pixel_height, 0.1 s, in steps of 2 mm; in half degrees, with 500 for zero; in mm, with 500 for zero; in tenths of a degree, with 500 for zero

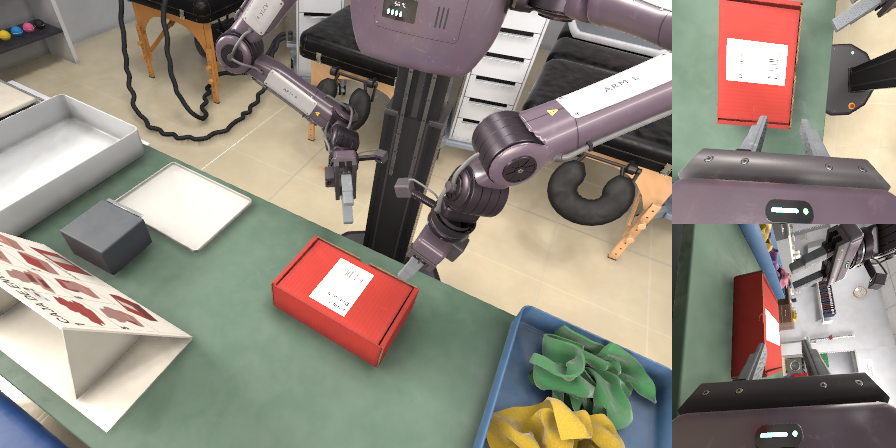R 62 604 620, 6 11 -99, -8 -99 -12, 50. L 171 575 461, -23 96 14, 53 0 85, 47. Base. Camera 1508, 4 72 69, 100 -6 0

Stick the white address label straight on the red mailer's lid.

R347209452 L436265475500500499513 B500500500
